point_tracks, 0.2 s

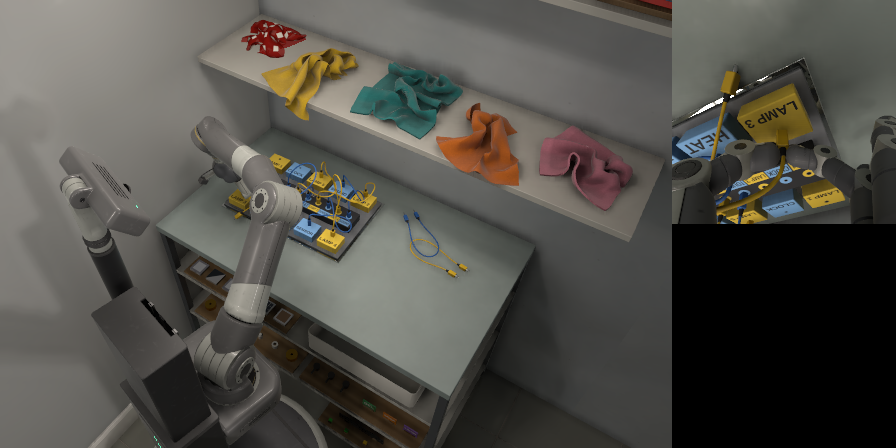R -297 -115 1877, 21 49 85, -51 -69 52, 5, tips 0 -16 158, 30 103 174, 0 12 160, -30 96 175. Base. Camera 1381, 0 -67 -74
0: (229.2, 165.9, 1.775)
1: (244.5, 189.7, 1.870)
2: (241.3, 184.7, 1.883)
3: (0.000, -0.016, 0.158)
4: (0.030, 0.103, 0.174)
5: (0.000, 0.012, 0.160)
6: (-0.030, 0.096, 0.175)
base: (0.000, 0.000, 0.000)

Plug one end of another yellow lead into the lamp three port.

0: (228.7, 165.8, 1.774)
1: (243.8, 189.1, 1.870)
2: (241.2, 185.0, 1.881)
3: (0.000, -0.013, 0.155)
4: (0.030, 0.120, 0.162)
5: (0.000, 0.006, 0.154)
6: (-0.030, 0.113, 0.166)
